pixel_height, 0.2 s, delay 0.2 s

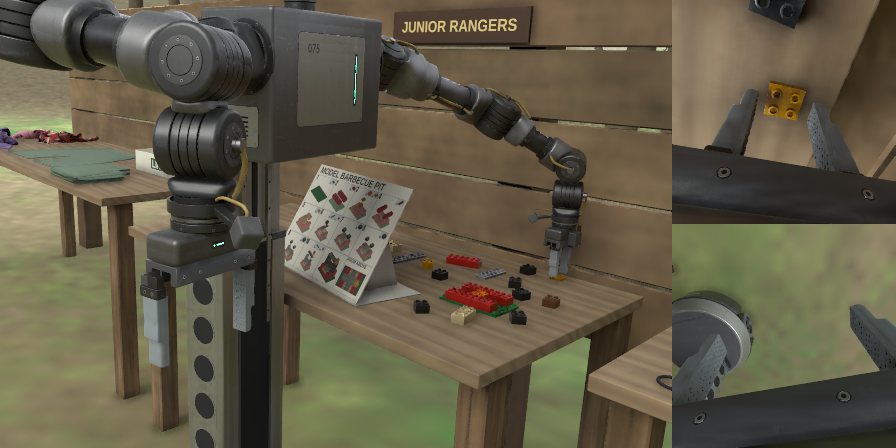R -134 289 675, 0 100 0, -58 0 -81, 110. L 614 516 1717, 0 100 0, 73 0 68, 45. Base. Camera 541, 1 23 97, 100 -3 0

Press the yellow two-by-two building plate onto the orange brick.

R202334253 L557274013500500499456 B500500500
